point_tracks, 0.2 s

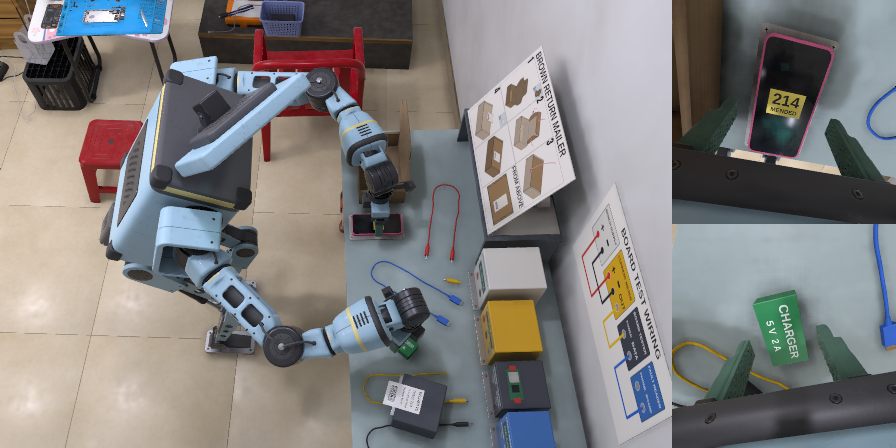R 174 295 1708, 0 50 87, 68 -64 37, 66. L 119 -19 1884, 1 50 87, 3 87 -50, 92. Base. Camera 1679, 0 -50 -87
0: (406.9, 319.8, 1.604)
1: (391.5, 348.6, 1.692)
2: (412.8, 325.3, 1.724)
10: (378.7, 194.0, 1.780)
11: (377.8, 233.6, 1.856)
12: (375.4, 199.9, 1.912)
base: (0.000, 0.000, 0.000)

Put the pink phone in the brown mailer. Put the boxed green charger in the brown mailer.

0: (405.9, 323.2, 1.623)
1: (390.9, 351.4, 1.712)
2: (411.9, 328.3, 1.743)
10: (378.1, 198.6, 1.801)
11: (377.3, 237.7, 1.877)
12: (375.0, 204.2, 1.933)
